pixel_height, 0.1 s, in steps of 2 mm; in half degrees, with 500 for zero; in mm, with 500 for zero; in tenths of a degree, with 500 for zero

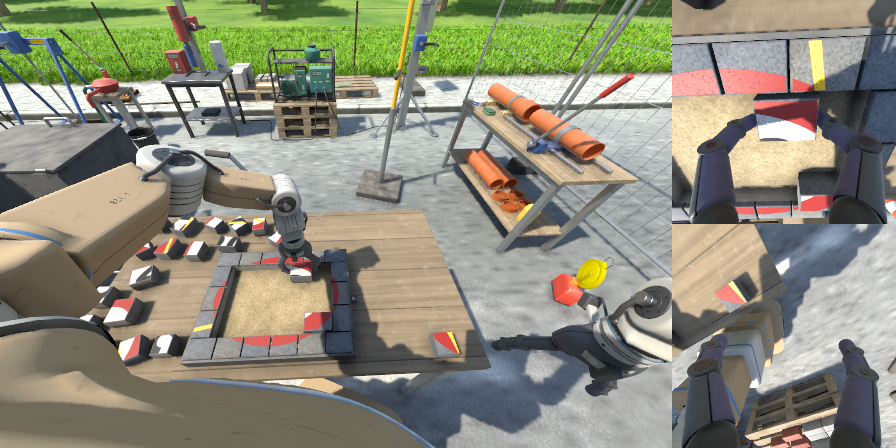R 379 479 89, 0 100 0, 88 0 -47, 126, tips 0 -74 146, 0 74 147. L -116 629 383, 0 100 0, 100 0 4, 64, tips 0 44 146, 0 -37 147. Base. Camera 1485, 0 73 68, 100 0 0

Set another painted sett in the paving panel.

R543365503500500500500t500500500i500500500 L299269428500500500485t500494500i500509499 B500500500
